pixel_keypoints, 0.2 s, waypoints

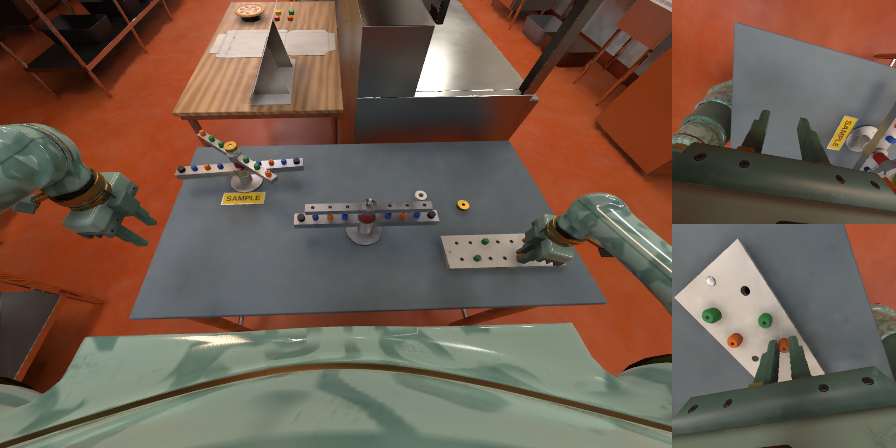R 508 86 631, 1 51 86, -31 82 -49, 15. L -404 15 490, 2 51 86, -4 -86 51, 39. Base. Camera 616, 0 -51 -86

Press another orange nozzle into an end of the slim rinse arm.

R724505458686534460687544471 L257457500
